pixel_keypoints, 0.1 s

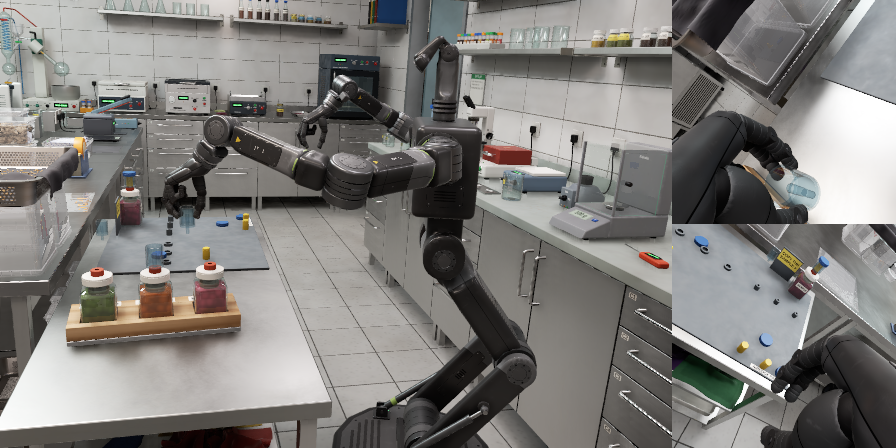R -79 -272 2055, -5 96 26, -99 0 -17, 30, tips 15 25 125, 24 69 126, 6 69 125, -10 40 66, -21 39 60. L -351 -27 1408, -2 97 26, 98 6 -16, 29, tips 15 -23 124, 24 -67 126, 6 -67 125, -11 -42 57, -22 -41 52. Base. Camera 585, 5 -96 -26

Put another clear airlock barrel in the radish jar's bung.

R477327500485380501468380500t500500500i500500500m500500500r500501499l500500500 L348406500358481501344480499t500491499i499505499m500502498r500500500l500500500 B484524547
